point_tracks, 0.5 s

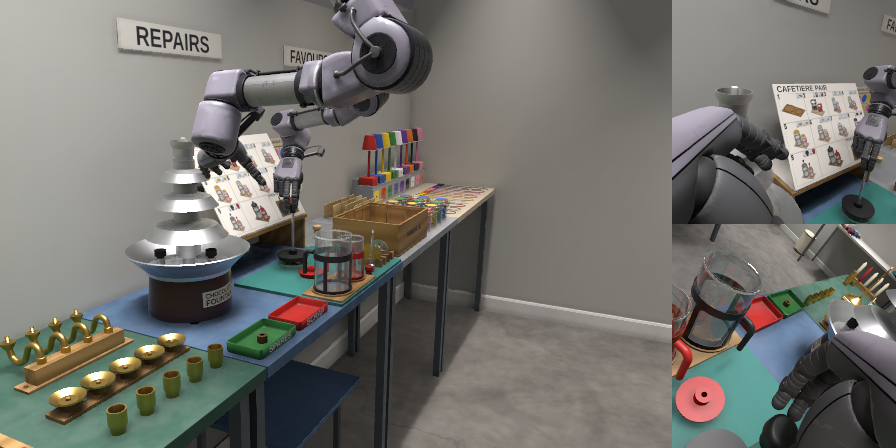R -125 -58 1611, -1 97 23, -14 22 -97, 37, tips 15 21 124, 23 73 125, 5 73 125, -11 40 66, -27 38 59. L -190 -111 1124, 37 52 77, 68 41 -60, 96, tips 15 11 123, 26 -103 125, 5 -104 125, -16 -104 122, -40 -101 104. Base. Camera 513, 1 -97 -23
0: (292.6, 162.7, 1.584)
1: (294.8, 201.5, 1.638)
2: (290.7, 205.1, 1.583)
3: (0.015, 0.021, 0.124)
4: (0.023, 0.073, 0.125)
5: (0.005, 0.073, 0.125)
6: (-0.011, 0.040, 0.066)
7: (-0.027, 0.038, 0.059)
10: (211.5, 131.5, 1.032)
11: (260.0, 179.5, 1.089)
12: (227.2, 159.8, 1.159)
13: (0.015, 0.011, 0.123)
14: (0.026, -0.103, 0.125)
15: (0.005, -0.104, 0.125)
16: (-0.016, -0.104, 0.122)
17: (-0.040, -0.101, 0.104)
base: (0.000, 0.000, 0.000)

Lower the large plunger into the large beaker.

0: (291.6, 163.1, 1.582)
1: (293.7, 202.1, 1.634)
2: (289.9, 205.4, 1.584)
3: (0.015, 0.025, 0.124)
4: (0.023, 0.068, 0.125)
5: (0.005, 0.069, 0.125)
6: (-0.012, 0.040, 0.065)
10: (211.3, 131.4, 1.032)
11: (259.8, 179.5, 1.089)
12: (227.0, 159.8, 1.159)
13: (0.015, 0.011, 0.124)
14: (0.026, -0.104, 0.125)
17: (-0.039, -0.102, 0.104)
